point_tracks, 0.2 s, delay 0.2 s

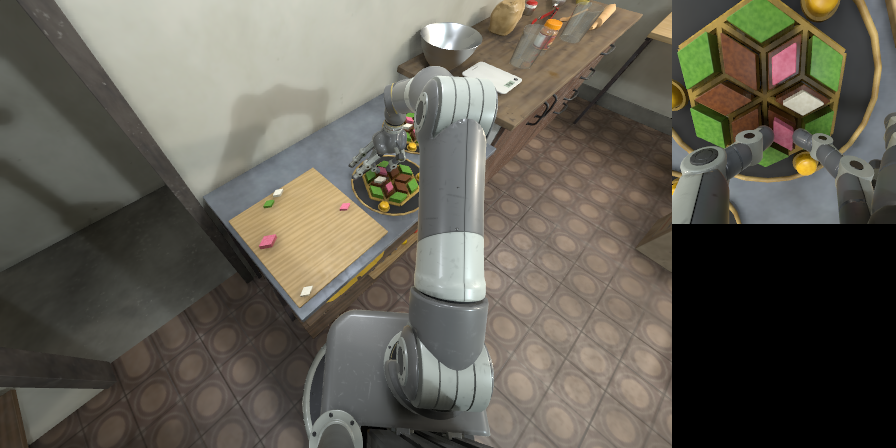R 177 -211 997, -2 54 84, -98 14 -11, 21, tips 0 -24 176, 30 114 165, 0 20 178, -30 114 166. Camera 783, 0 -54 -84
0: (388.3, 141.2, 0.896)
1: (387.4, 166.1, 0.999)
2: (377.0, 167.3, 0.995)
3: (0.000, -0.024, 0.176)
4: (0.030, 0.114, 0.165)
5: (0.000, 0.020, 0.178)
6: (-0.030, 0.114, 0.166)

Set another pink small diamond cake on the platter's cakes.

0: (388.2, 141.2, 0.897)
1: (386.9, 166.1, 1.000)
2: (377.3, 167.3, 0.996)
3: (0.000, -0.022, 0.176)
4: (0.030, 0.114, 0.166)
5: (0.000, 0.019, 0.178)
